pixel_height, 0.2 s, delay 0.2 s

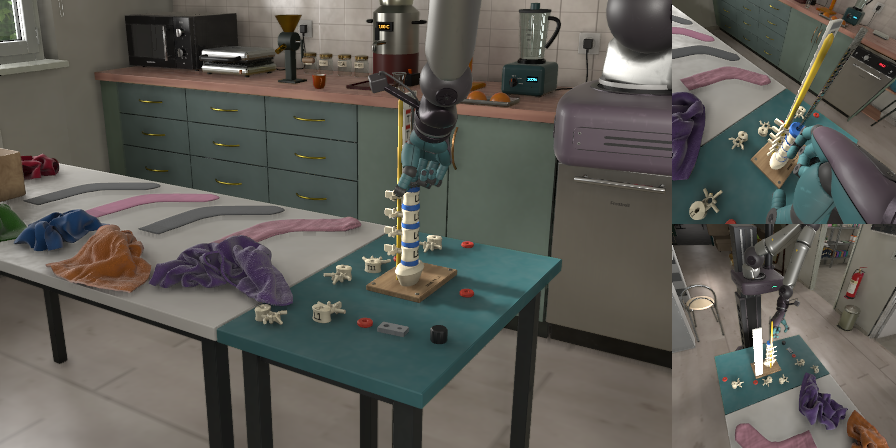R 104 359 1222, -34 94 -5, 26 14 96, 27, tips 16 18 107, 16 76 108, 7 43 74, -10 40 66, -21 39 59. Base. Camera 561, 0 32 95, 100 1 0

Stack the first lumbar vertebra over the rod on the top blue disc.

R382211183490426495501t500500499i500500500m500501499r500500500l501500500 B500500500
